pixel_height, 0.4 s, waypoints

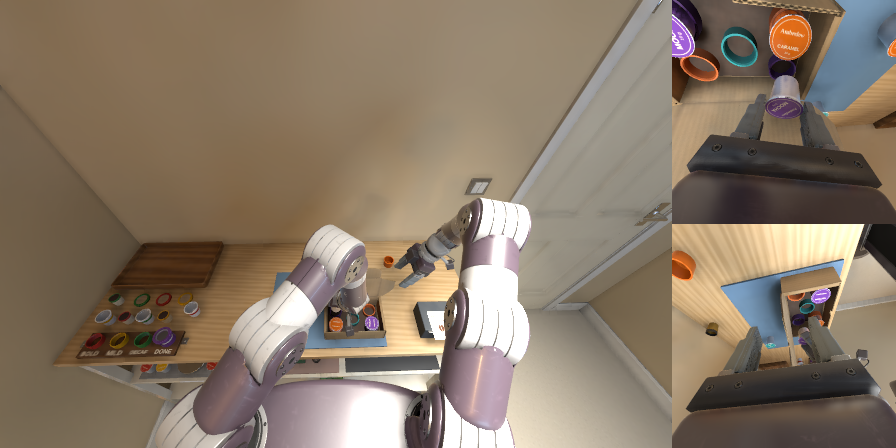R 228 683 461, -46 89 -1, 2 0 -100, 66. L 9 777 410, -18 89 43, -98 -21 2, 49. Base. Camera 902, 0 69 73, 100 0 0

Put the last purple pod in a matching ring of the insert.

R401274219500500500500 L339303099501496501499 B500500500
